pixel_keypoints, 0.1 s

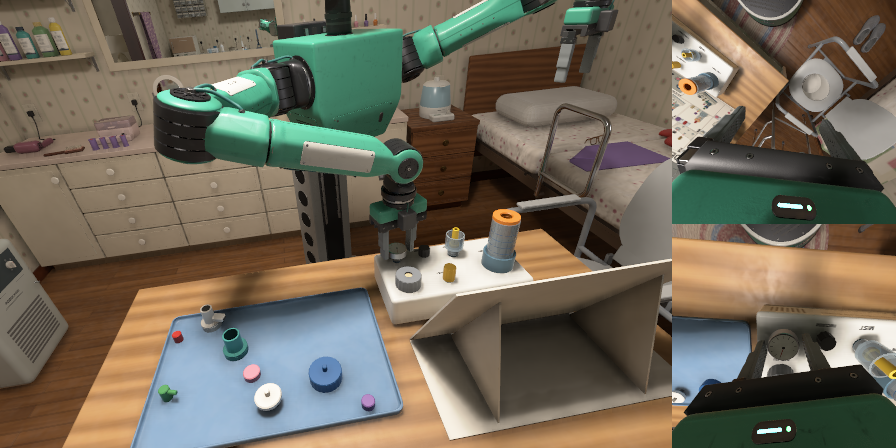R 136 55 779, 7 84 53, 92 -26 29, 53. L 518 -333 764, 8 84 53, 78 -38 49, 110. Base. Camera 579, -8 -84 -53

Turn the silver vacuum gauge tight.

R561465500551549483568524517 L752175500748264500721279499 B500500500
